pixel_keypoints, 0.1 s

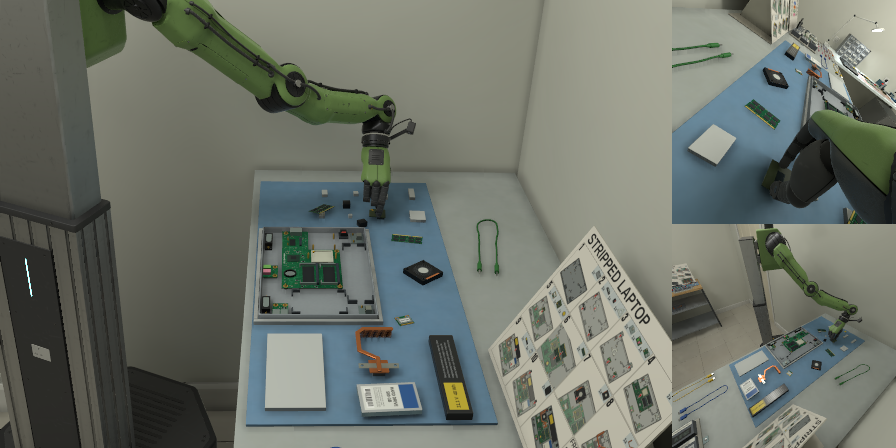R 98 -37 1988, -3 88 48, -4 48 -88, 10, tips 15 30 124, 15 65 125, 6 44 70, -10 40 62. Base. Camera 978, 4 -87 -49

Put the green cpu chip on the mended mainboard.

R545398498542466495542472499t501508498i501493498m500500497r500500497
